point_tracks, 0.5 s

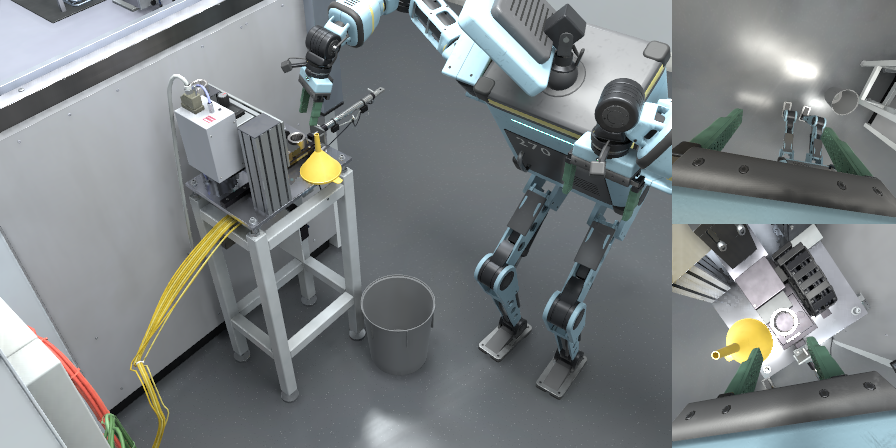R -75 -298 1883, -21 80 57, -41 -60 69, 62. L 488 -46 1289, 8 73 68, -72 -43 54, 110. Camera 1986, -8 -73 -68
0: (315.9, 73.2, 1.815)
1: (313.2, 121.1, 1.855)
2: (301.9, 106.5, 1.912)
10: (608.6, 147.0, 1.207)
11: (564.7, 184.6, 1.324)
12: (629.3, 213.3, 1.254)

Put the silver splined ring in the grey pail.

0: (309.6, 80.3, 1.825)
1: (307.0, 127.9, 1.863)
2: (295.5, 113.3, 1.920)
